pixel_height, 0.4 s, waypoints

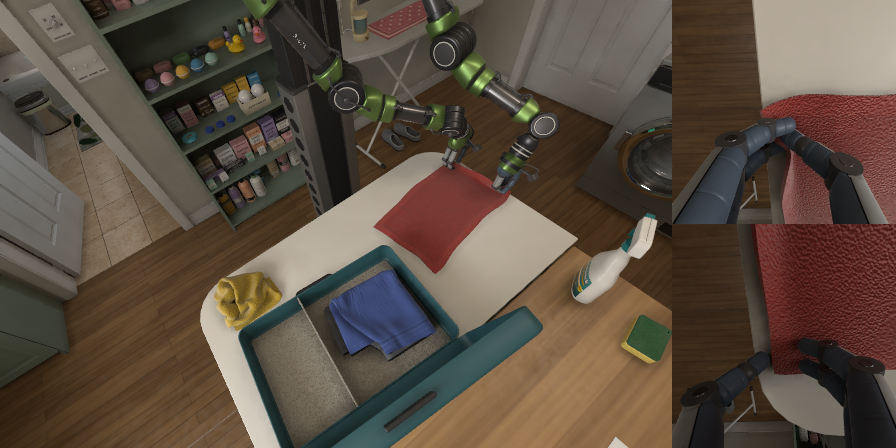R 326 874 873, 0 100 0, -78 0 -63, 28, tips 0 -23 145, 12 22 147, -12 22 146. L 447 869 722, 0 100 0, -88 0 -48, 0, tips 0 5 144, 12 2 144, -12 -3 146. Base. Camera 895, -11 81 58, 99 13 0

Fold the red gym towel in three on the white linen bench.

R454162017500500500499t500500500i500500500m500500500 L501188026500500500501t500470479i500518489m500526485 B500499500
